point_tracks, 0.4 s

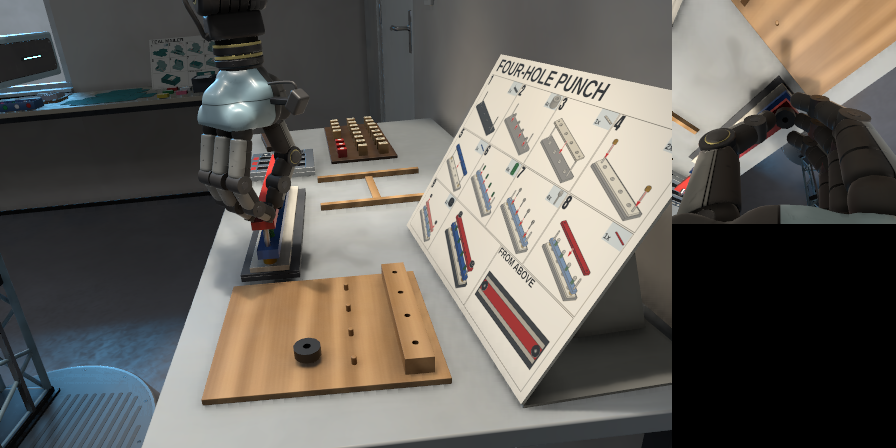R -102 -34 701, 9 91 40, -66 35 -66, 23, tips 0 -23 175, 30 17 176, 0 24 178, -30 16 176. Base. Camera 360, -8 -91 -40
0: (246.7, 110.9, 0.653)
1: (272.1, 193.4, 0.715)
2: (248.3, 203.6, 0.687)
3: (0.000, -0.023, 0.175)
4: (0.030, 0.017, 0.176)
5: (0.000, 0.024, 0.178)
6: (-0.030, 0.016, 0.176)
base: (0.000, 0.000, 0.000)

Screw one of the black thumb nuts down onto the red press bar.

0: (246.5, 111.4, 0.651)
1: (269.8, 196.8, 0.704)
2: (249.4, 201.4, 0.694)
3: (0.000, -0.022, 0.175)
4: (0.030, 0.016, 0.176)
5: (0.000, 0.023, 0.178)
